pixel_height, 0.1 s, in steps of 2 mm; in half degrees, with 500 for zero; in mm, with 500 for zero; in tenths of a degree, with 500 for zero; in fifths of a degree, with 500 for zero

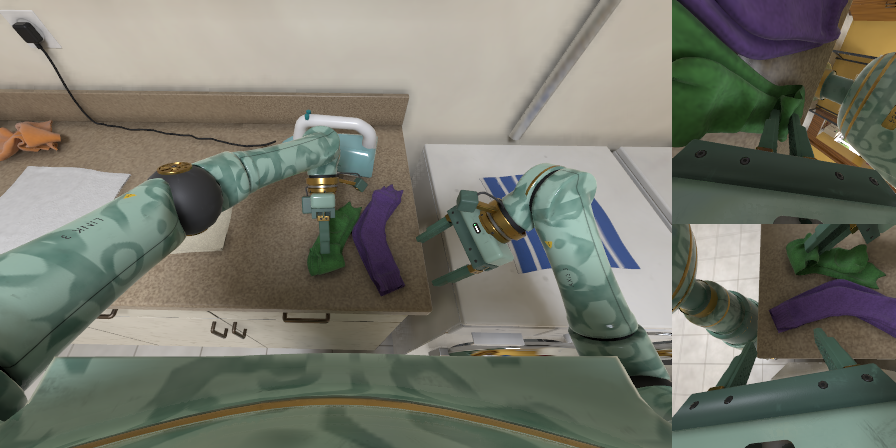R 181 463 212, -57 82 -9, -16 -1 99, 80. L -24 531 272, 3 69 -73, 3 -73 -68, 14. Base. Head 0 58. Camera 1460, 0 85 53, 100 0 0

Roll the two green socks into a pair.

R431258498 L324242465507500500500 B500500500
